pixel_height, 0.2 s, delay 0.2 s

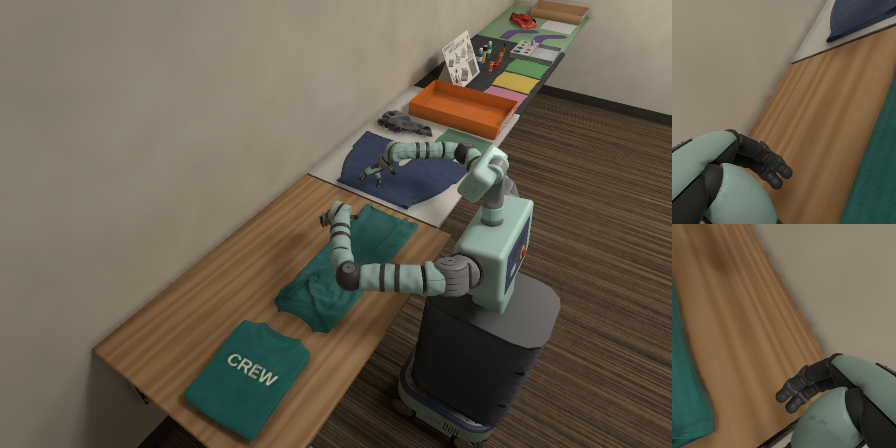R 153 1190 1538, 0 100 0, -99 0 12, 47, tips 12 10 105, 18 69 105, 3 69 105. L -31 1189 1250, -4 100 4, 49 5 -87, 47, tips 12 -9 104, 18 -69 105, 4 -69 105. Base. Camera 1302, 0 68 73, 100 0 0

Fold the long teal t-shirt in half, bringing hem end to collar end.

R370187103500475500499t500500500i500499500m500499500 L348224103499525499498t500499500i500501500m500501500 B500500500
